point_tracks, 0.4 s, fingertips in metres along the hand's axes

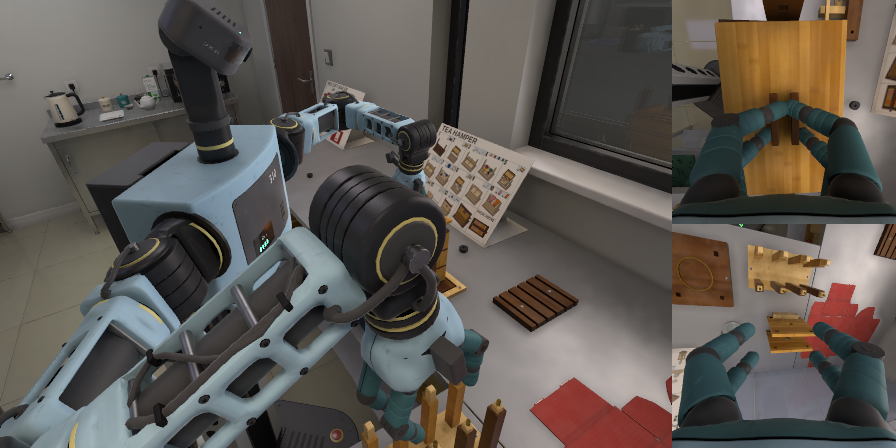R 92 164 375, 31 74 60, 76 -57 30, 59, tips 18 -38 131, 19 38 131, -19 38 131, -19 -38 131. L 176 -44 1002, -2 68 73, 88 -33 33, 0, tips 19 7 125, 19 -3 123, -19 -19 130, -19 22 131. Base. Camera 753, -9 -84 -54
0: (403.9, 317.8, 0.303)
1: (399.1, 416.9, 0.363)
2: (454.1, 360.9, 0.387)
3 thumb: (0.018, -0.038, 0.131)
4 index: (0.019, 0.038, 0.131)
5 middle: (-0.019, 0.038, 0.131)
6 ring: (-0.019, -0.038, 0.131)
10: (408.1, 171.3, 0.915)
11: (404.1, 205.4, 1.006)
12: (397.9, 207.8, 0.999)
13 thumb: (0.019, 0.007, 0.125)
14 index: (0.019, -0.003, 0.123)
15 middle: (-0.019, -0.019, 0.130)
16 ring: (-0.019, 0.022, 0.131)
base: (0.000, 0.000, 0.000)

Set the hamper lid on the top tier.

0: (401.1, 315.9, 0.303)
1: (396.8, 415.3, 0.364)
2: (451.9, 359.4, 0.388)
3 thumb: (0.018, -0.037, 0.131)
10: (409.1, 177.8, 0.915)
11: (403.0, 208.9, 1.012)
12: (396.8, 211.2, 1.005)
13 thumb: (0.019, -0.003, 0.120)
14 index: (0.019, 0.013, 0.114)
15 middle: (-0.019, 0.016, 0.110)
16 ring: (-0.019, -0.018, 0.109)
base: (0.000, 0.000, 0.001)
